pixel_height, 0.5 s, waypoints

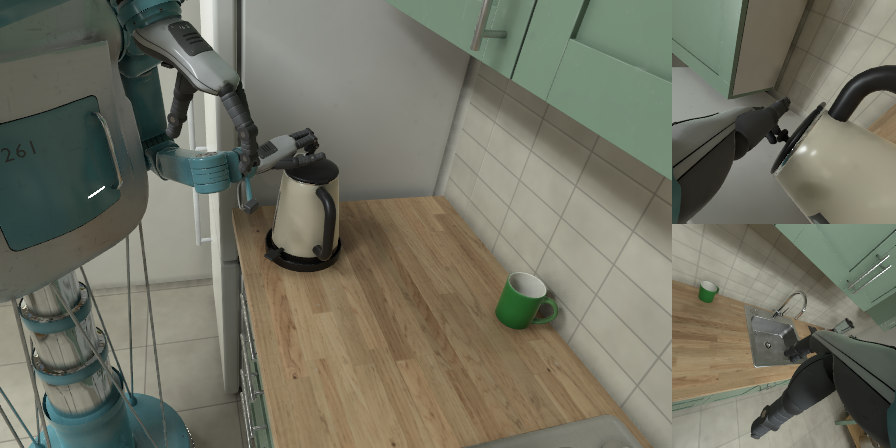R -121 266 523, 0 100 0, 87 0 -49, 96, tips 15 -12 123, 21 106 124, 4 106 125. L -20 501 924, 48 62 62, -57 76 -32, 0, tips 65 -95 80, 22 -87 104, 5 -84 111. Camera 713, 6 57 82, 99 -11 0

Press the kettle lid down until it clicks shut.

R212143447500500500500 L301158229500500503500t499500500i502515501m500500500
